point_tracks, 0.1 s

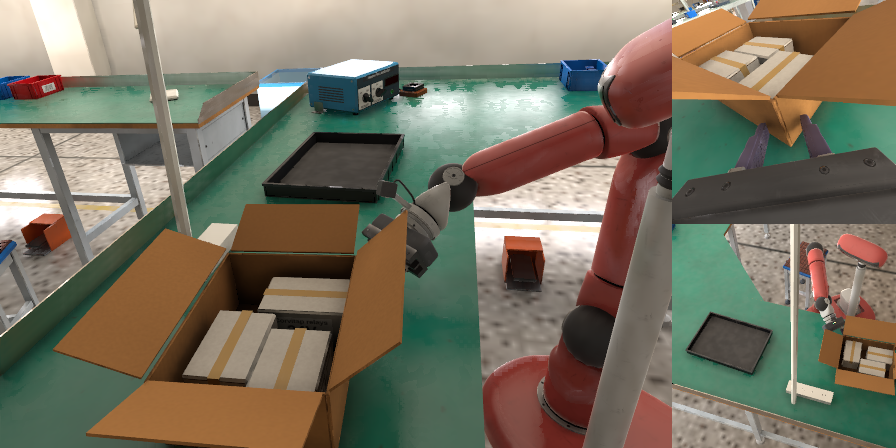R 31 98 727, -69 70 -19, -57 -35 74, 45. Camera 475, -7 -88 -47
0: (408.5, 232.1, 0.750)
1: (369.0, 298.4, 0.703)
2: (343.2, 278.9, 0.751)

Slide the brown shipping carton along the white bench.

0: (394.4, 236.8, 0.742)
1: (354.6, 304.6, 0.693)
2: (328.8, 284.8, 0.740)
